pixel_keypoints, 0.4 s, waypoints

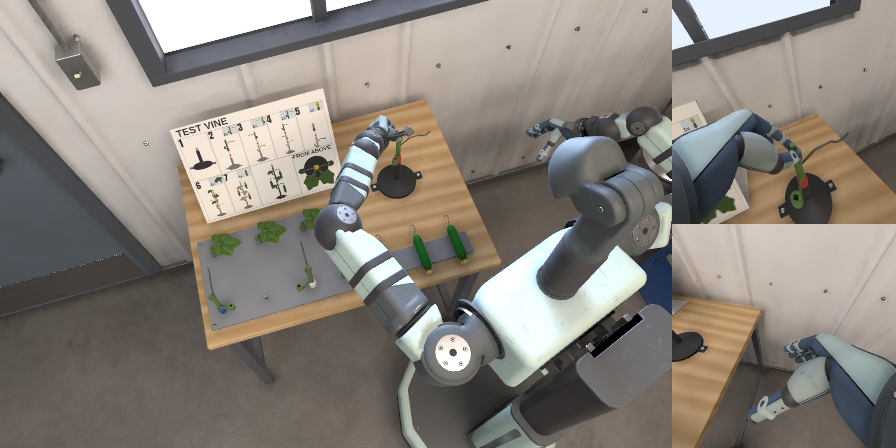R 521 -207 1401, -57 53 63, -1 -77 64, 81, tips 13 -10 103, 18 89 104, 3 90 105, -11 90 102. L 158 -230 1391, 60 20 77, 31 83 -46, 0, tips 14 -29 105, 14 -46 103, 5 -37 56, -8 -30 54. Base. Camera 2091, -7 -46 -89

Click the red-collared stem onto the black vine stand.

R735336500701400500692362500 L534341498561370498558361498t499495499i501503500m500500500r500502502 B500500500
